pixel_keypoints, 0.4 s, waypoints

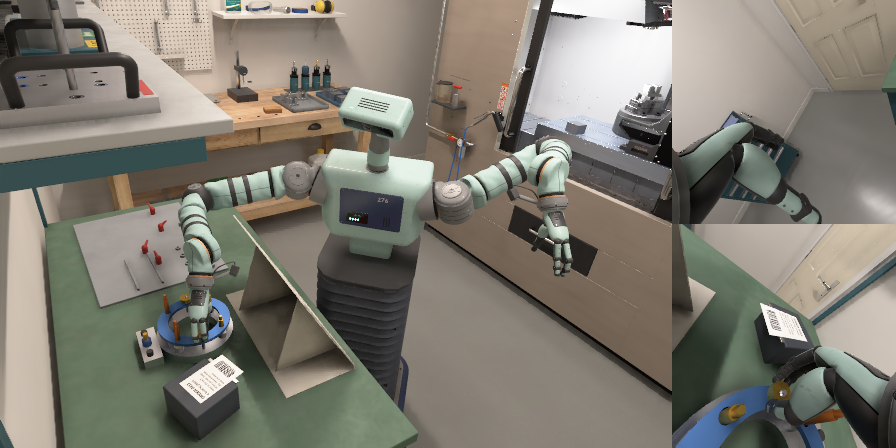R -323 268 1118, -4 87 50, -2 50 -87, 20, tips 12 23 104, 21 53 105, 5 58 106. L 488 82 1060, -5 86 50, -19 -50 84, 81, tips 13 10 103, 18 -89 104, 3 -90 105. Base. Camera 882, 5 -86 -50

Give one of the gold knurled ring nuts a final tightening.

R363604500369656495367667506t508528488i496486494m499481492 L722483500696534500720569500 B500500500
